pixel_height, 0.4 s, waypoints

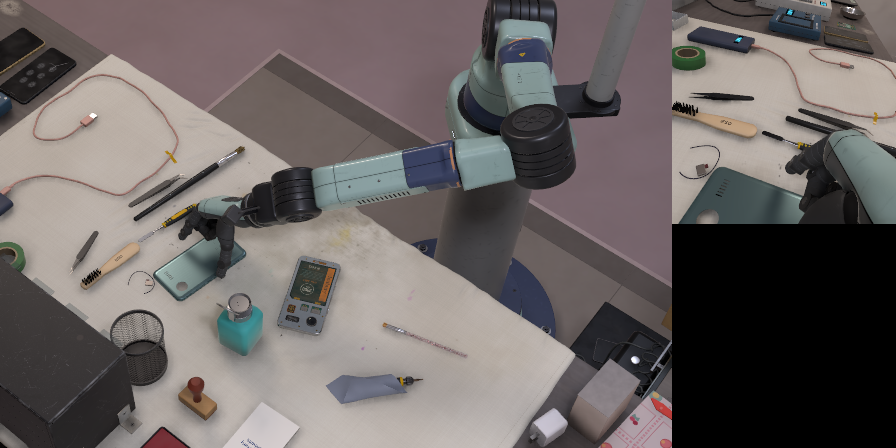R -148 1542 1120, -33 90 -29, -68 -2 73, 60, tips 15 -5 124, 15 97 126, 6 44 74, -10 40 66, -21 39 60. Camera 1574, 4 79 61, 100 -5 0

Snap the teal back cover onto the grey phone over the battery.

R200257014500500500499t500500500i500502499m500500500r500500500l501500500
